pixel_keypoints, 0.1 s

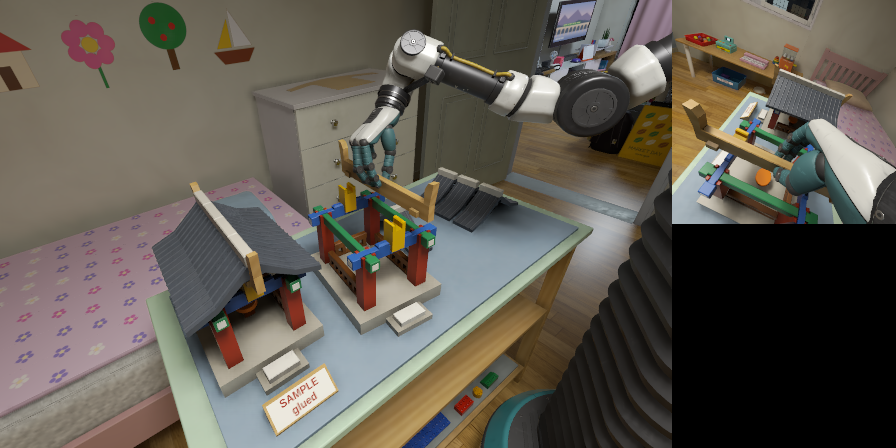R 86 -89 654, 18 94 28, -88 28 -39, 7, tips 14 34 124, 23 56 126, 5 57 125, -10 42 56, -22 42 51. Base. Camera 545, -7 -83 -55

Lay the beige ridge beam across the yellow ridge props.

R523342475537436475528439479t503523491i498487495m500489495r500500501l501500500 B500500500
